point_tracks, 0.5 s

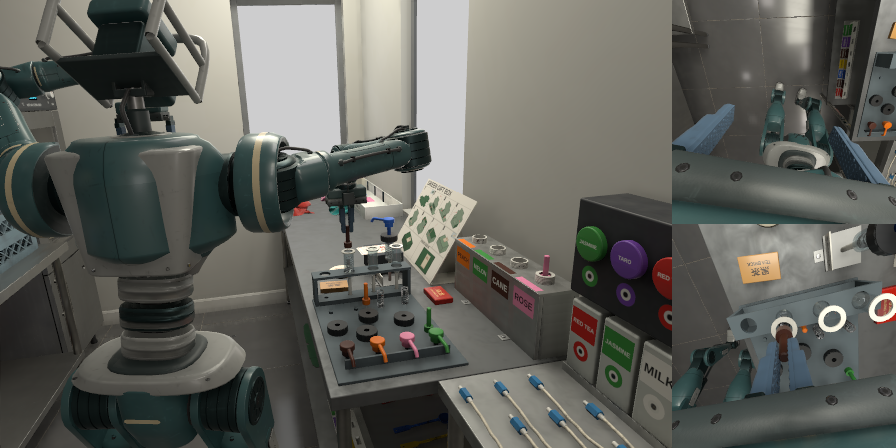R 32 12 1258, 5 96 27, 98 -10 16, 11. L -460 -178 1076, 5 96 28, 100 -3 -9, 110. Base. Camera 595, -5 -96 -28
0: (344.3, 186.1, 1.225)
1: (341.0, 227.6, 1.255)
2: (351.4, 226.5, 1.260)
10: (140.1, 100.5, 1.043)
11: (173.9, 149.8, 1.071)
12: (123.4, 151.9, 1.082)
base: (0.000, 0.000, 0.000)

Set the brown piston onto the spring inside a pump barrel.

0: (344.5, 190.6, 1.228)
1: (341.6, 231.8, 1.259)
2: (351.3, 230.8, 1.264)
